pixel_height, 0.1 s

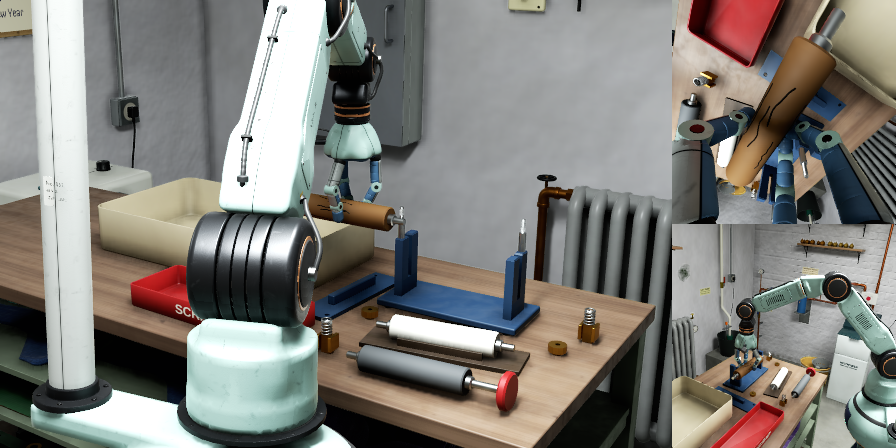R 29 453 1521, 1 100 0, 55 0 84, 22, tips 0 -44 146, 4 5 145, -5 5 145. Base. Camera 638, 0 30 95, 100 0 0

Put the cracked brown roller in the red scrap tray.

R321213175500500501515t500543482i462475451m540475451 B500500500
